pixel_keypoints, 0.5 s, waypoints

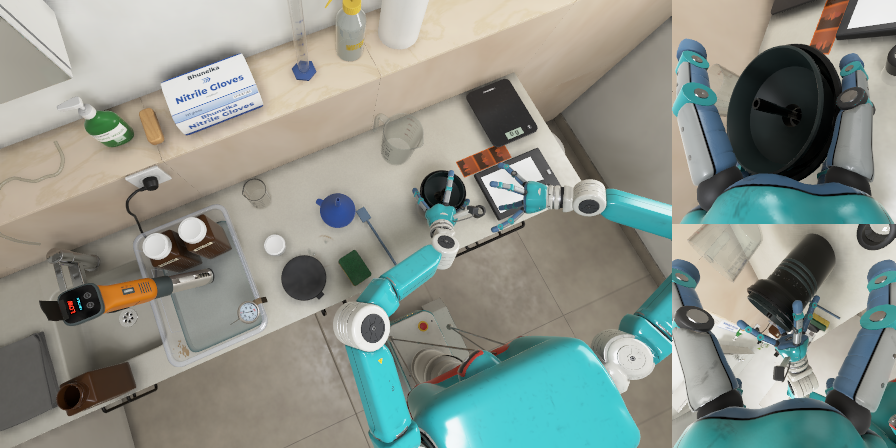R 429 -74 999, -85 -5 52, -19 96 -22, 126, tips 0 -92 110, 92 0 111, 0 92 111, -92 0 111. L 302 -79 1059, 18 -69 70, 98 21 -5, 126, tips 0 75 123, 89 0 114, 0 -75 123, -92 0 113. Camera 1150, 0 -23 -97

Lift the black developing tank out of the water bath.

R706459499658421500653496500i500500500m500500500r500500500 L604520480628483482577467481t500498500i507500495m500502501r495500496
